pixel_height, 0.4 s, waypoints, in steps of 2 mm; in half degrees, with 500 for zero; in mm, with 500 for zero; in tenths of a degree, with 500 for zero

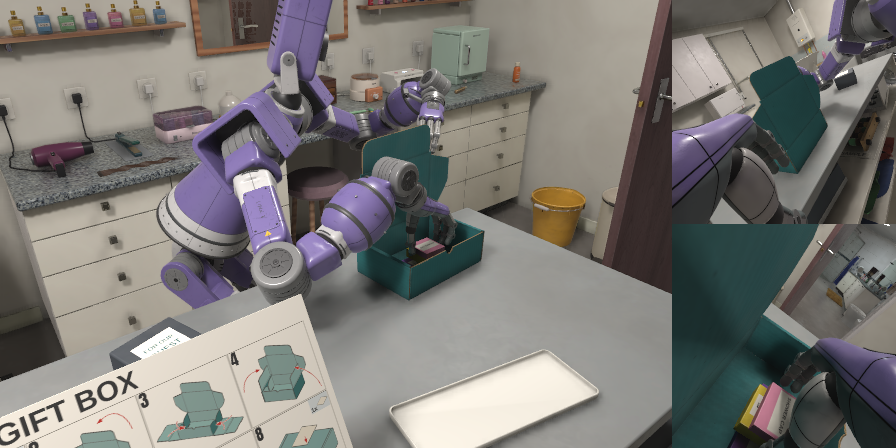R 183 569 1057, 3 100 2, 79 -4 61, 66, tips 15 6 124, 21 87 125, 4 88 125, -12 88 121. L 219 469 1411, -17 92 -35, 8 37 93, 51, tips 15 -14 125, 21 -80 125, 4 -80 125, -13 -80 122. Base. Camera 1467, -1 44 90, 100 3 0

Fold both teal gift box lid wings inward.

R426225472497501503501t500500500i500500500m500500500r500500500 L420148499500500500499t499500500i500500500m500499500r500500500 B500500500
